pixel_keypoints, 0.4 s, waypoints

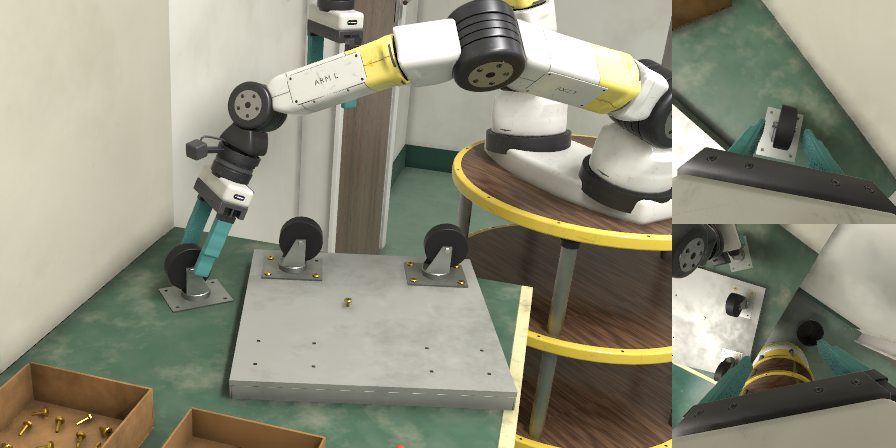R -8 -230 1439, -5 91 40, -49 -37 79, 110. L -225 55 1315, -41 89 18, -47 -38 80, 64. Camera 655, 6 -92 -40

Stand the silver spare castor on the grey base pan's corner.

R498198500 L383464504348552498362578509
